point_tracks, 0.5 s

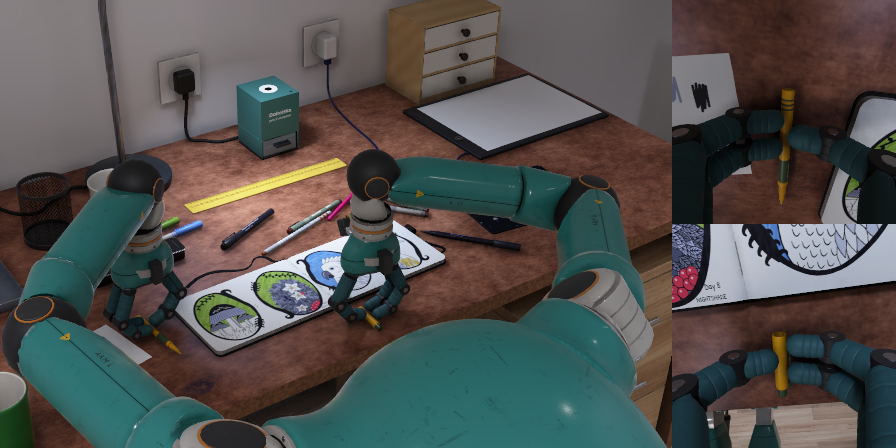R 46 135 1630, -2 85 52, 85 -26 46, 5, tips 0 -13 130, 12 10 130, -12 10 130. L -266 148 1591, -2 84 54, 76 -34 55, 3, tips 0 11 130, 12 -8 131, -12 -8 131. Camera 974, 2 -85 -53
0: (369.5, 246.4, 1.568)
1: (359.4, 318.3, 1.625)
2: (374.0, 313.1, 1.636)
3: (0.000, -0.013, 0.130)
4: (0.012, 0.010, 0.130)
5: (-0.012, 0.010, 0.130)
10: (141.1, 257.6, 1.527)
11: (154.4, 324.3, 1.598)
12: (140.8, 330.5, 1.585)
13: (0.000, 0.011, 0.130)
14: (0.012, -0.008, 0.131)
15: (-0.012, -0.008, 0.131)

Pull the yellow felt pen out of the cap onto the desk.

0: (369.5, 246.4, 1.568)
1: (360.9, 317.8, 1.626)
2: (372.4, 313.7, 1.635)
3: (0.000, 0.002, 0.118)
4: (0.012, 0.001, 0.126)
5: (-0.012, 0.000, 0.126)
10: (141.2, 259.2, 1.528)
11: (153.7, 326.2, 1.598)
12: (141.7, 331.6, 1.587)
13: (0.000, -0.003, 0.120)
14: (0.012, 0.004, 0.123)
15: (-0.012, 0.003, 0.124)
